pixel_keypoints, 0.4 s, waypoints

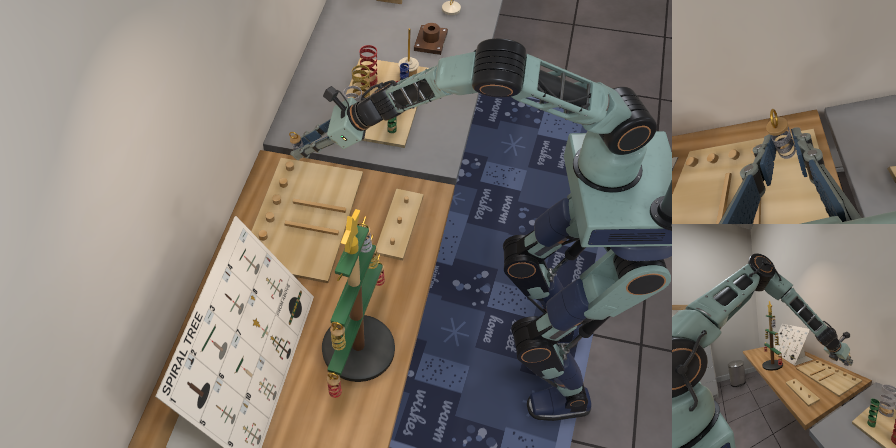R -83 -186 2027, -72 31 62, 18 -79 59, 27. Base. Camera 2435, -5 -60 -80

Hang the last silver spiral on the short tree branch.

R536379431502425441506405440
